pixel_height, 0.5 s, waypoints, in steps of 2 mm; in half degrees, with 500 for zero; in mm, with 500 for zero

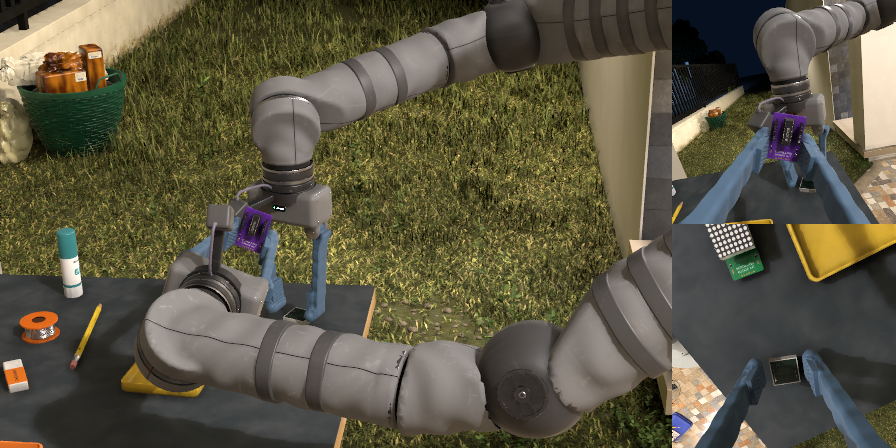R -74 633 1302, 0 100 0, -87 0 49, 42. L -115 495 1188, 19 0 98, 92 34 -18, 26. Camera 1461, -1 37 93, 100 3 0

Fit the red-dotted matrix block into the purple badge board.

R295312407500499500458 L249239483500500500474
